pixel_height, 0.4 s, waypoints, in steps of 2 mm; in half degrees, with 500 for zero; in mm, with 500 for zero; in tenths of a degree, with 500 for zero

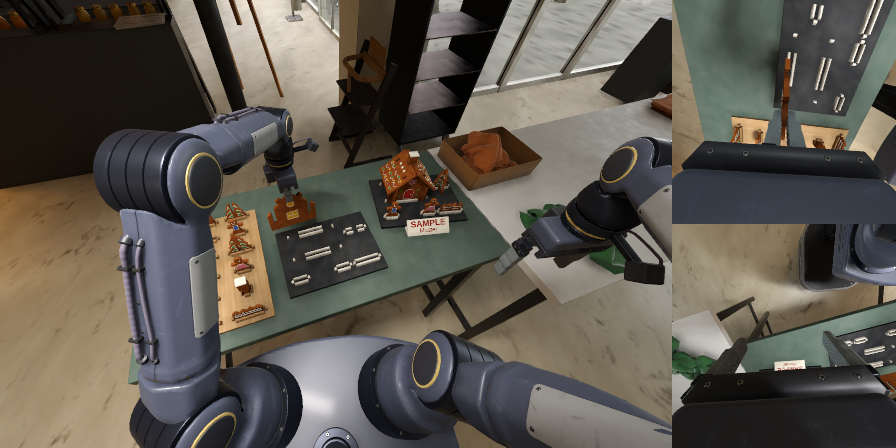R 362 418 214, 0 100 0, -99 0 -12, 110. L -136 531 488, 0 100 0, 36 0 -93, 7. Base. Camera 1537, 0 81 59, 100 0 0

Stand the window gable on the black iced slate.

R532263559 L305199491500505500493 B500499500
